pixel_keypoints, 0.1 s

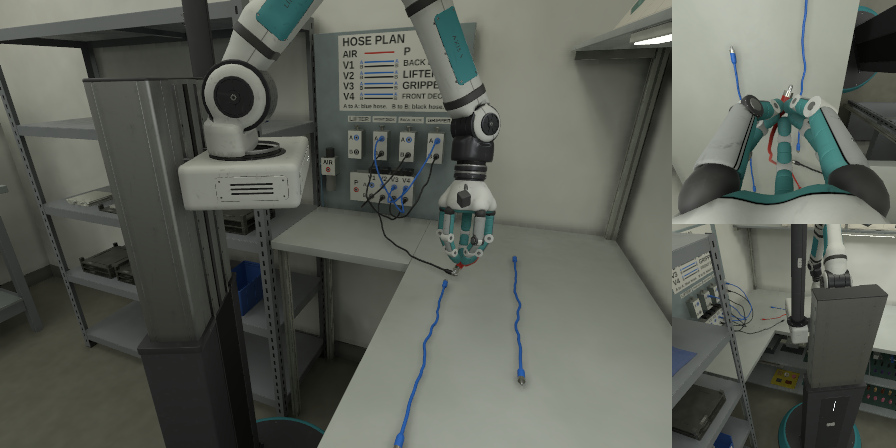R 250 63 731, -5 99 14, -22 -15 96, 10, tips 0 -13 147, 12 -4 146, 8 10 146, -7 11 147, -13 -5 147. Base. Camera 530, -2 -93 -37

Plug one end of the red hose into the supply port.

R629435491628526504623522496t500500500i500500500m500500500r499495498l505503497
